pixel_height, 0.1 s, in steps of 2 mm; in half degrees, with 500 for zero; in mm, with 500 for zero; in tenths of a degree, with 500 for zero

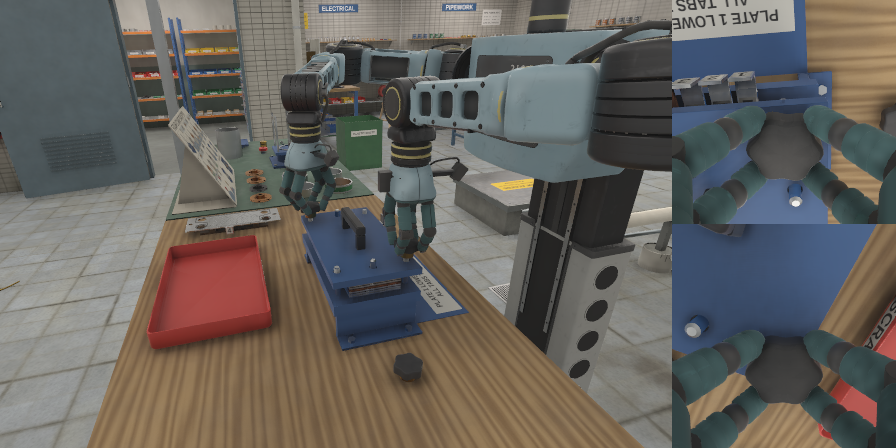R -63 292 748, 0 100 0, -77 0 -64, 20, tips 19 -18 129, 19 18 130, -19 17 130, -19 -17 130. L 107 292 570, 0 100 0, 17 0 -99, 19, tips 20 18 129, 19 -17 130, -19 -17 130, -19 18 130. Base. Camera 1291, -1 41 91, 100 3 0

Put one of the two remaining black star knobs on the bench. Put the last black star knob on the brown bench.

R309202501500501500485t499513495i500475488m500478489r500523489 L406239501500501500484t499487495i501523489m501522489r501476489 B500500500
